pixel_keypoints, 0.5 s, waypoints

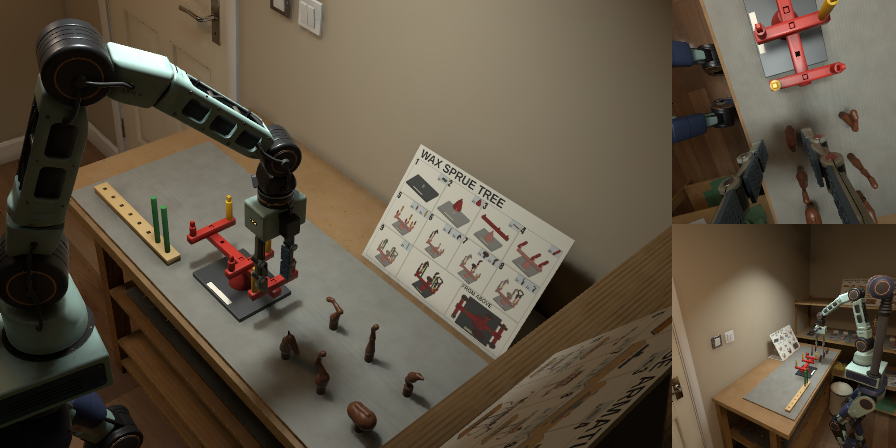R -117 95 1375, -7 77 63, 75 -38 55, 45. Base. Camera 1164, 8 -77 -63

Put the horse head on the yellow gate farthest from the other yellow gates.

R450558518435638517461615517 B500500500
